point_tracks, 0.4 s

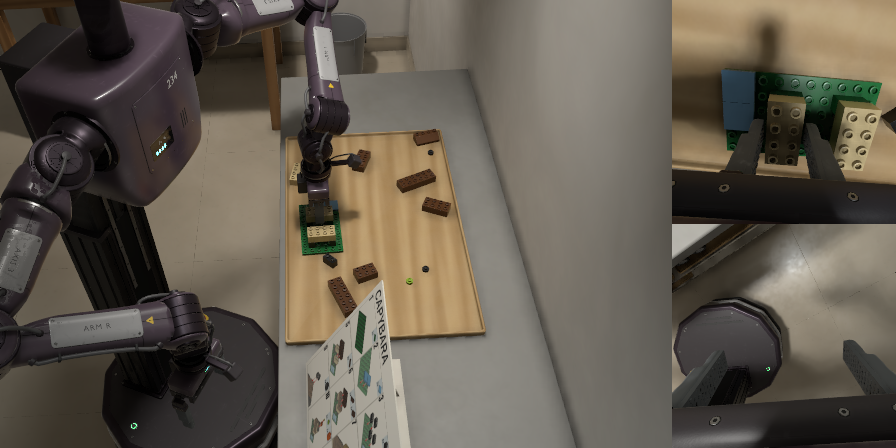R -248 322 1374, 2 68 73, -37 69 -63, 110. L -40 -30 1718, 3 68 73, 9 73 -68, 37. Base. Camera 1286, -3 -68 -73
0: (192.9, 359.3, 1.286)
1: (219.5, 365.9, 1.414)
2: (186.2, 423.5, 1.333)
10: (315.8, 173.1, 1.630)
11: (318.9, 219.0, 1.698)
12: (317.2, 201.6, 1.737)
base: (0.000, 0.000, 0.000)

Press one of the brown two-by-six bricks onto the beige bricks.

0: (192.7, 359.2, 1.286)
1: (219.4, 365.9, 1.414)
2: (186.0, 423.4, 1.333)
10: (315.5, 168.2, 1.619)
11: (318.7, 216.0, 1.684)
12: (316.8, 196.0, 1.729)
